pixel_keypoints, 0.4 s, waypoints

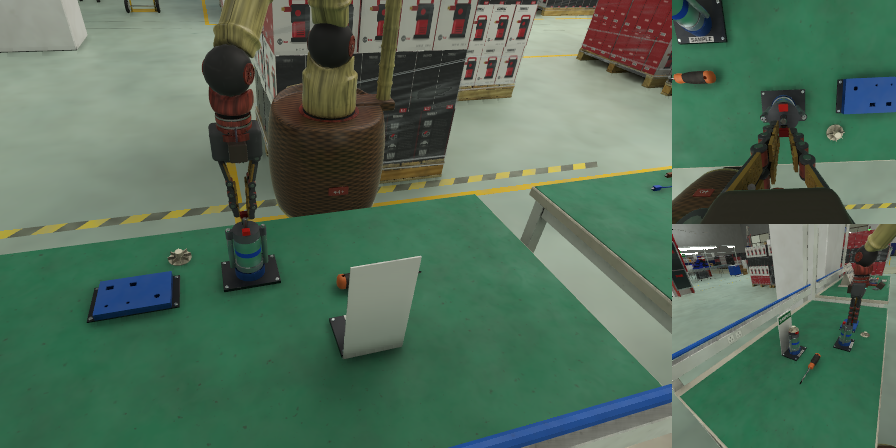R -193 -36 876, -4 80 60, -96 13 -24, 15. Base. Camera 677, 4 -80 -60

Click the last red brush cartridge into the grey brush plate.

R402406511414480509401482511 B500500500
